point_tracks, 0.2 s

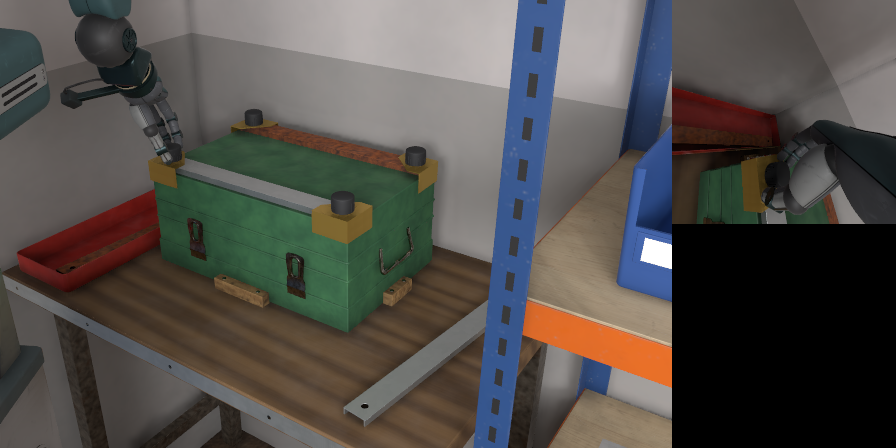R -266 -120 1185, 30 84 45, -7 -45 89, 41, tips 16 19 124, 21 75 125, 4 75 125. Base. Camera 634, -1 -89 -46
0: (136.1, 77.7, 1.131)
1: (165.0, 154.9, 1.158)
2: (170.0, 140.9, 1.212)
3: (0.016, 0.019, 0.124)
4: (0.021, 0.075, 0.125)
5: (0.004, 0.075, 0.125)
base: (0.000, 0.000, 0.000)

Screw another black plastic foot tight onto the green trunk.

0: (136.0, 77.7, 1.131)
1: (165.3, 153.9, 1.162)
2: (169.7, 141.8, 1.209)
3: (0.016, 0.023, 0.124)
4: (0.021, 0.070, 0.125)
5: (0.004, 0.071, 0.125)
